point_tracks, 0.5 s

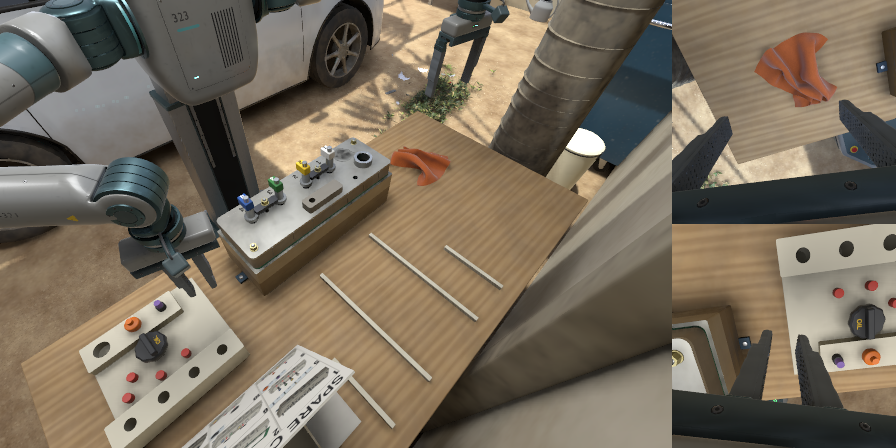R -260 117 603, -2 60 80, -88 37 -29, 29. L 308 -383 860, -1 61 79, -83 43 -35, 128. Base. Camera 1482, 1 -61 -79
0: (175.6, 250.4, 0.508)
1: (212.6, 278.4, 0.611)
2: (187.0, 289.1, 0.596)
10: (462.1, 35.8, 0.765)
11: (427.9, 90.9, 0.834)
12: (466.0, 76.0, 0.885)
base: (0.000, 0.000, 0.000)

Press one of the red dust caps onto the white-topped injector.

0: (149.8, 322.2, 0.524)
1: (188.6, 335.2, 0.630)
2: (165.4, 352.8, 0.609)
10: (462.1, 35.9, 0.765)
11: (427.8, 91.0, 0.834)
12: (465.9, 76.1, 0.885)
